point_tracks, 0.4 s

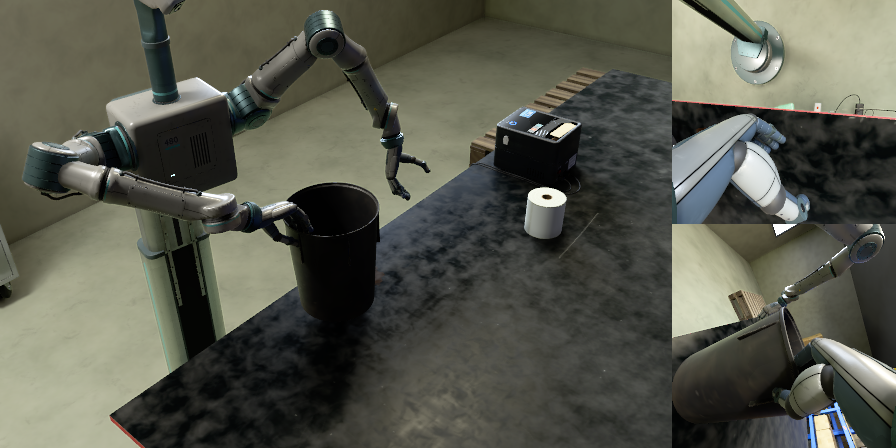R -86 35 1625, 58 68 45, 46 -73 51, 0, tips 16 41 121, 21 60 122, 4 51 121, -12 54 119, -28 64 107. L 231 -121 2098, 81 54 23, 59 -75 -30, 77, tips 15 -2 122, 21 -94 122, 4 -94 123, -13 -94 119, -28 -93 103. Camera 1990, -5 -83 -56
0: (262.8, 201.1, 1.571)
1: (294.1, 241.8, 1.620)
2: (298.5, 235.2, 1.630)
3: (0.016, 0.041, 0.121)
4: (0.021, 0.060, 0.122)
5: (0.004, 0.051, 0.121)
6: (-0.012, 0.054, 0.119)
7: (-0.028, 0.064, 0.107)
10: (381.9, 157.6, 2.071)
11: (425.5, 167.9, 2.084)
12: (404.7, 193.8, 2.113)
13: (0.015, -0.002, 0.122)
14: (0.021, -0.094, 0.122)
15: (0.004, -0.094, 0.123)
16: (-0.013, -0.094, 0.119)
17: (-0.028, -0.093, 0.103)

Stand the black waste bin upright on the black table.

0: (274.2, 224.2, 1.502)
1: (306.2, 267.7, 1.545)
2: (311.5, 260.9, 1.554)
3: (0.018, 0.071, 0.103)
4: (0.021, 0.054, 0.121)
5: (0.005, 0.037, 0.112)
6: (-0.011, 0.045, 0.115)
10: (381.8, 157.5, 2.071)
11: (425.4, 167.8, 2.084)
12: (404.6, 193.7, 2.113)
17: (-0.028, -0.094, 0.103)
